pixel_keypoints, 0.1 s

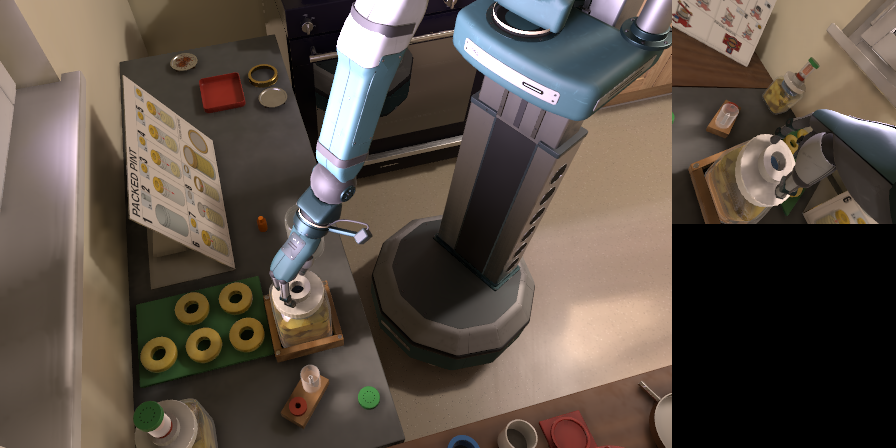R -75 118 986, 2 57 82, -76 55 -36, 26, tips -6 17 125, 35 73 126, 6 44 69. Base. Camera 1828, -2 -57 -82

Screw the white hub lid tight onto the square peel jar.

R454542500464586496455596504t503512501i497489498m500500499 B500500500
